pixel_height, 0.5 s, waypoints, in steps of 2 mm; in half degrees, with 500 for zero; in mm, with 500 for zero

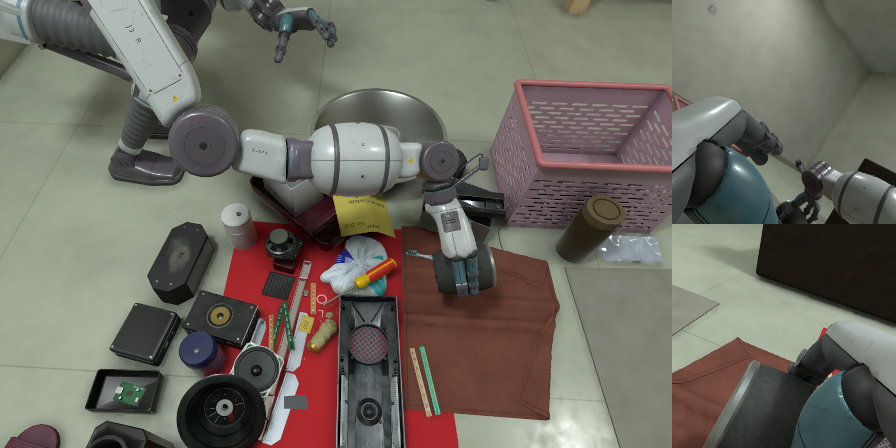R 287 830 472, 31 95 -8, 0 -8 -100, 104, tips 22 -3 154, 29 122 156, 6 121 155. L -85 644 1014, 7 17 -98, -92 40 0, 119, tips 21 13 152, 30 -130 154, 6 -130 154. Camera 992, 0 82 57, 100 0 0

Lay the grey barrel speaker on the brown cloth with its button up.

R460278046500500499486t502528501i500490502m501492500 L302046174500500500500
